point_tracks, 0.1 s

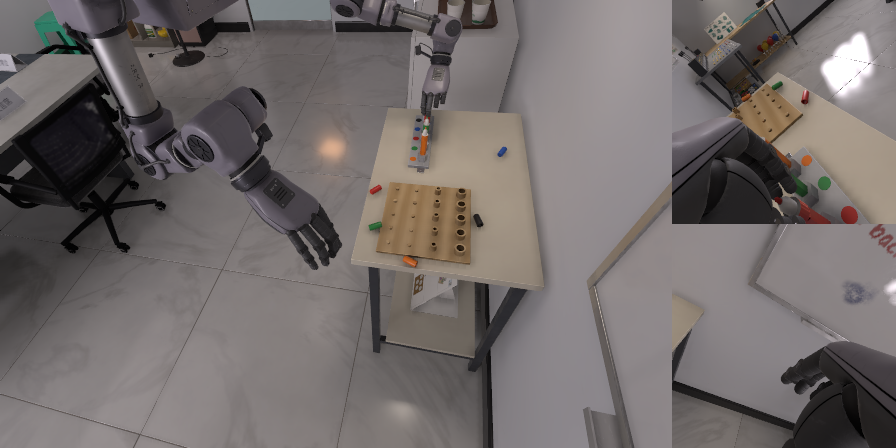R -54 20 630, 10 63 77, 87 33 -38, 96, tips 15 -12 123, 26 105 124, 5 106 125, -16 106 122, -40 102 103. L 307 -386 1207, 10 62 78, 35 -76 55, 21, tips 15 -29 125, 22 -64 125, 5 -67 125, -11 -40 63, -27 -38 57. Base. Camera 849, -10 -63 -77
0: (291.1, 185.8, 0.538)
1: (277.5, 223.7, 0.652)
2: (332.8, 246.0, 0.608)
3: (0.015, -0.012, 0.123)
4: (0.026, 0.105, 0.124)
5: (0.005, 0.106, 0.125)
6: (-0.016, 0.106, 0.122)
7: (-0.040, 0.102, 0.103)
10: (430.5, 74.5, 1.113)
11: (427.8, 104.5, 1.218)
12: (425.3, 111.7, 1.195)
13: (0.015, -0.029, 0.125)
14: (0.022, -0.064, 0.125)
15: (0.005, -0.067, 0.125)
16: (-0.011, -0.040, 0.063)
17: (-0.027, -0.038, 0.057)
base: (0.000, 0.000, 0.000)

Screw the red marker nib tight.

0: (291.2, 185.7, 0.538)
1: (277.6, 223.7, 0.652)
2: (332.8, 246.1, 0.608)
10: (430.2, 74.4, 1.113)
11: (424.4, 105.0, 1.218)
12: (428.2, 111.6, 1.193)
15: (0.005, -0.065, 0.126)
16: (-0.011, -0.040, 0.066)
17: (-0.027, -0.038, 0.059)
